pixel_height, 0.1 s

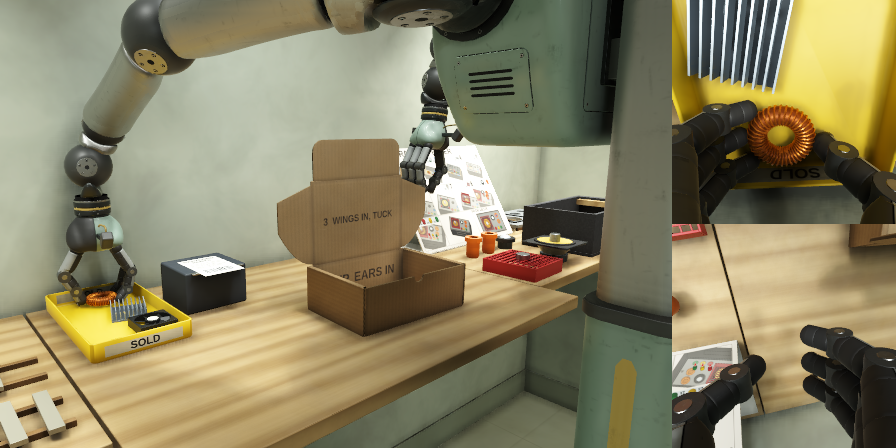R 204 130 1163, -13 99 -9, -79 -15 -59, 27, tips 0 -24 145, 23 21 146, 0 21 146, -23 22 147. L -432 297 884, -1 100 0, -84 0 -55, 49, tips 0 32 144, 23 -29 146, 0 -35 146, -23 -26 145. Base. Camera 321, 0 19 98, 100 0 0

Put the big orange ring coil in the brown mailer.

R423184191500500500501t500500500i500500500m500500500r500500500 L097275058500500500485t500489497i500506499m500512498r500503499
